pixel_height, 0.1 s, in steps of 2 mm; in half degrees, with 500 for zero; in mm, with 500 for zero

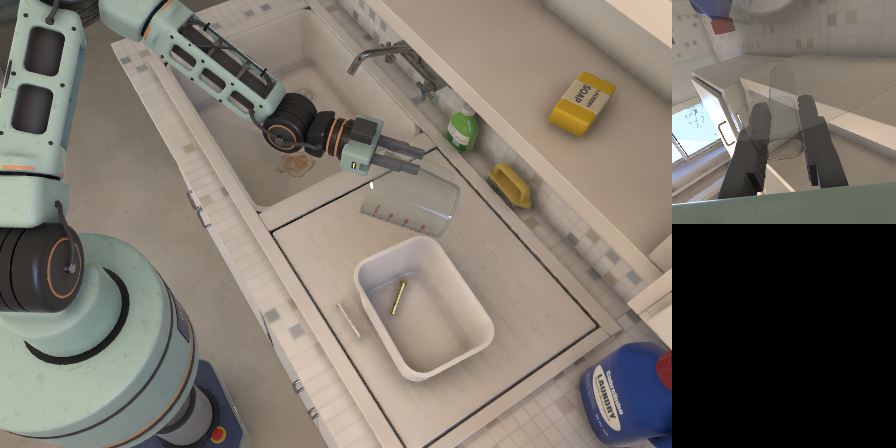R 140 658 504, 94 6 -32, 32 1 95, 22. Camera 1885, 0 86 51, 100 0 0

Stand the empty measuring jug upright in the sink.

R407150606505507510478
